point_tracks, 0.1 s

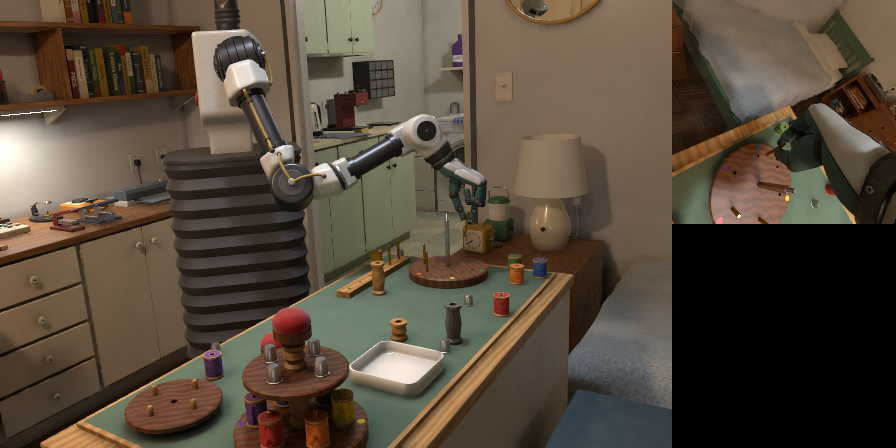R 304 -22 1412, 5 97 25, 100 -4 -5, 0, tips 15 37 124, 16 54 126, 6 44 70, -9 40 62, -21 39 56. Base. Camera 479, -7 -97 -24
0: (467.2, 161.7, 1.382)
1: (462.6, 213.7, 1.413)
2: (471.4, 213.3, 1.412)
3: (0.015, 0.037, 0.124)
4: (0.016, 0.054, 0.126)
5: (0.006, 0.044, 0.070)
6: (-0.009, 0.040, 0.062)
7: (-0.021, 0.039, 0.056)
base: (0.000, 0.000, 0.000)

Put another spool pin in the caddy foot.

0: (467.6, 175.5, 1.386)
1: (463.0, 227.0, 1.417)
2: (471.7, 226.7, 1.415)
3: (0.015, 0.040, 0.123)
4: (0.017, 0.051, 0.125)
5: (0.006, 0.043, 0.070)
6: (-0.010, 0.041, 0.062)
